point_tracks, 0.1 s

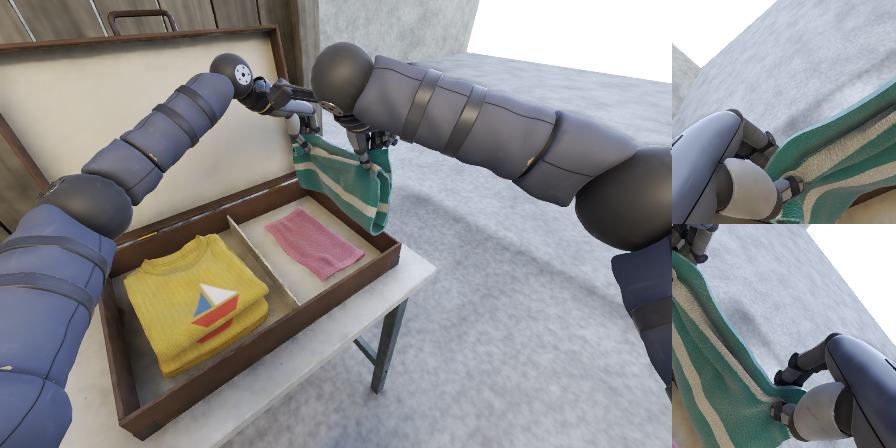R 59 -116 527, 14 65 75, 36 -74 57, 1, tips 14 43 124, 24 59 125, 9 60 124, -10 43 56, -22 42 51. L -68 -187 672, 17 66 73, -72 59 -37, 1, tips 21 -42 124, 19 -60 126, 3 -55 126, -13 -51 122, -28 -53 110. Base. Head 12 40. Camera 498, 0 -76 -64
0: (362.2, 98.6, 0.437)
1: (364.8, 164.7, 0.521)
2: (368.2, 157.7, 0.533)
3: (0.014, 0.043, 0.124)
4: (0.024, 0.059, 0.125)
5: (0.009, 0.060, 0.124)
6: (-0.010, 0.043, 0.056)
7: (-0.022, 0.042, 0.051)
10: (292.8, 94.8, 0.584)
11: (303.3, 146.9, 0.668)
12: (309.9, 142.6, 0.676)
13: (0.021, -0.042, 0.124)
14: (0.019, -0.060, 0.126)
15: (0.003, -0.055, 0.126)
16: (-0.013, -0.051, 0.122)
17: (-0.028, -0.053, 0.110)
base: (0.000, 0.000, 0.000)
head: (0.202, 0.700)

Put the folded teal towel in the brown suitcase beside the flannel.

0: (362.9, 98.6, 0.436)
1: (365.4, 164.5, 0.521)
2: (368.5, 158.0, 0.532)
3: (0.021, 0.082, 0.100)
4: (0.020, 0.039, 0.116)
5: (0.005, 0.044, 0.116)
7: (-0.021, 0.042, 0.051)
10: (292.8, 94.8, 0.584)
11: (303.3, 146.8, 0.668)
12: (309.6, 142.7, 0.676)
13: (0.021, -0.079, 0.101)
14: (0.020, -0.036, 0.115)
15: (0.005, -0.043, 0.119)
17: (-0.028, -0.052, 0.110)
head: (0.200, 0.702)
